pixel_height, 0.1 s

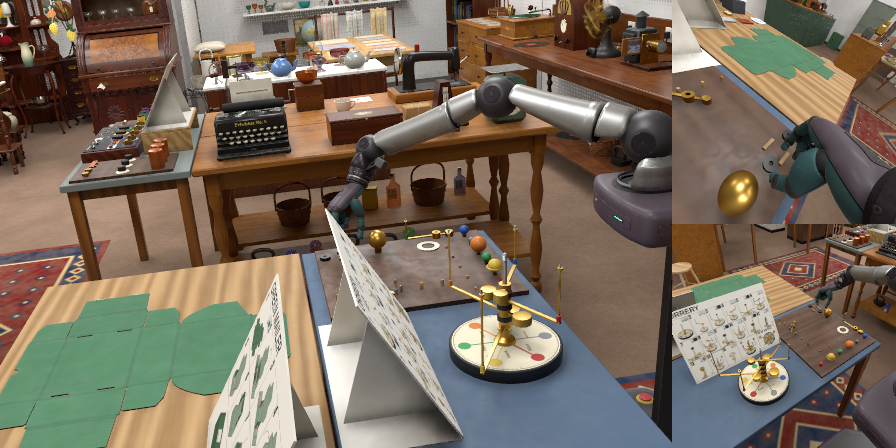R -25 680 1642, 12 96 -25, -90 0 -43, 22, tips 15 21 124, 15 73 125, 6 43 74, -10 40 66, -21 39 60. Base. Camera 736, -3 36 93, 100 9 0

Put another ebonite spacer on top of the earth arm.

R349236055500501500499t500500500i500500500m500500500r500501500l500500500 B500500500
